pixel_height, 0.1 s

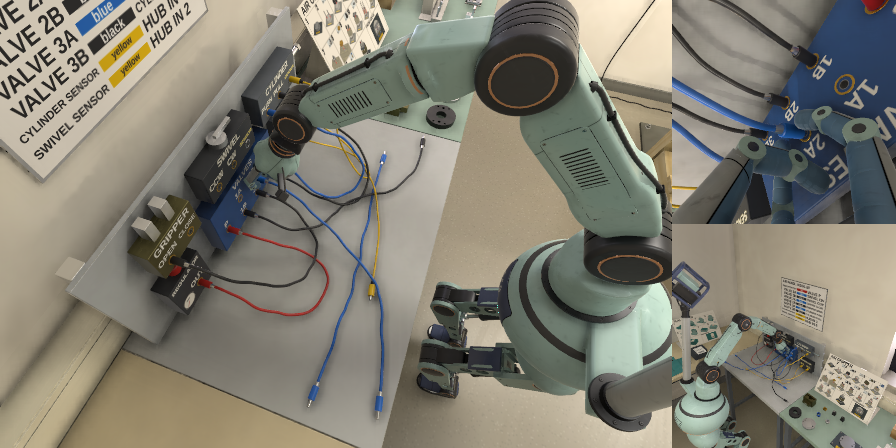R -156 680 522, -39 91 14, -86 -42 31, 29, tips 0 28 102, 17 9 146, -17 9 146. Base. Camera 787, 1 86 51, 100 -1 0

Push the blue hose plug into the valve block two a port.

R265179106500500500499t500500499i499500500m500500499 B500500500
